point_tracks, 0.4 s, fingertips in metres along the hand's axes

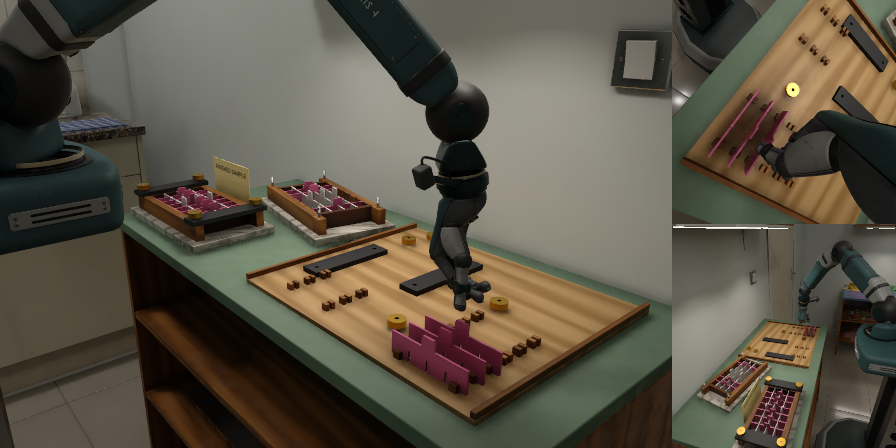R 185 94 755, 42 87 -25, -31 40 86, 0, tips 47 49 117, 20 43 118, 5 40 110. Base. Camera 1254, -1 -94 -33
0: (436.0, 214.8, 0.785)
1: (482.9, 293.6, 0.747)
2: (474.7, 298.1, 0.764)
3 thumb: (0.047, 0.049, 0.117)
4 index: (0.020, 0.043, 0.118)
5 middle: (0.005, 0.040, 0.110)
base: (0.000, 0.000, 0.000)

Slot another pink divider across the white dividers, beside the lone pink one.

0: (434.4, 231.1, 0.793)
1: (480.7, 310.0, 0.754)
2: (472.7, 314.0, 0.771)
4 index: (0.020, 0.044, 0.118)
